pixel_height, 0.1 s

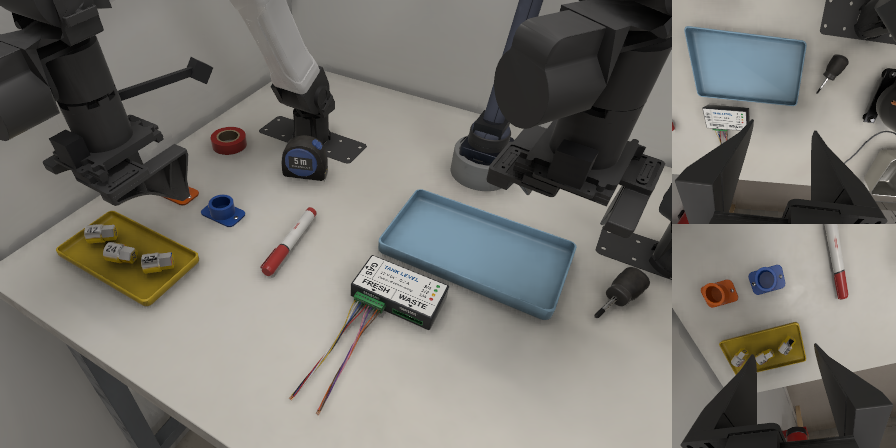R -217 384 496, 5 100 1, 83 -4 -56, 75. L 242 338 405, 1 100 4, 80 1 -60, 75. Camera 511, 0 68 74, 100 0 0

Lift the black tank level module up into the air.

R171178127500502499500 L559205166499511505500
